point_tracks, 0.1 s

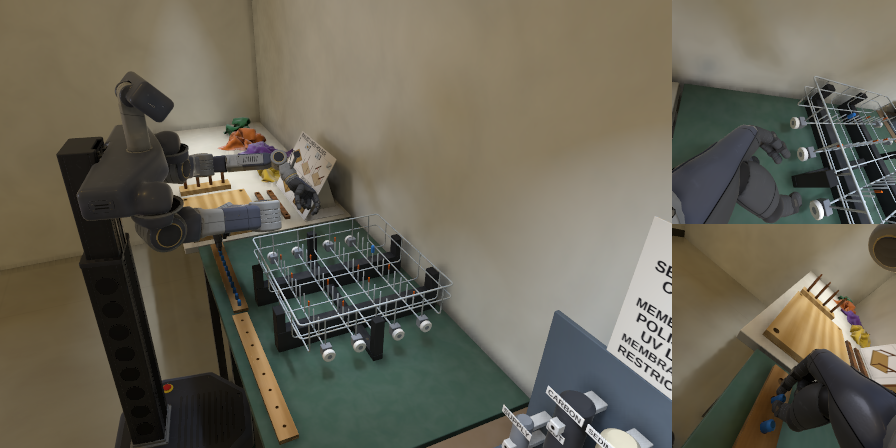R -448 85 1840, -4 84 54, -42 -51 75, 0, tips 15 36 124, 17 57 126, 6 44 71, -10 40 63, -21 39 56. L -109 -57 1812, 4 83 -55, -86 -25 -44, 46, tips 14 -16 124, 23 -77 125, 6 -78 125, -10 -40 66, -22 -39 59. Base. Camera 986, 0 -88 -48
0: (214.9, 218.8, 1.775)
1: (218.4, 246.7, 1.833)
2: (217.2, 243.9, 1.848)
3: (0.015, 0.036, 0.124)
4: (0.017, 0.057, 0.126)
5: (0.006, 0.044, 0.071)
6: (-0.010, 0.040, 0.063)
7: (-0.021, 0.039, 0.056)
10: (305.7, 182.7, 1.878)
11: (298.1, 205.4, 1.797)
12: (313.7, 210.1, 1.827)
13: (0.014, -0.016, 0.124)
14: (0.023, -0.077, 0.125)
15: (0.006, -0.078, 0.125)
16: (-0.010, -0.040, 0.066)
17: (-0.022, -0.039, 0.059)
base: (0.000, 0.000, 0.000)

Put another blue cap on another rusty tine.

0: (215.5, 212.5, 1.759)
1: (219.0, 240.8, 1.817)
2: (217.9, 238.0, 1.832)
3: (0.016, 0.045, 0.122)
4: (0.018, 0.048, 0.123)
5: (0.006, 0.044, 0.069)
6: (-0.010, 0.040, 0.060)
7: (-0.021, 0.040, 0.054)
10: (305.7, 182.7, 1.878)
11: (298.1, 205.5, 1.797)
12: (313.7, 210.1, 1.827)
base: (0.000, 0.000, -0.001)
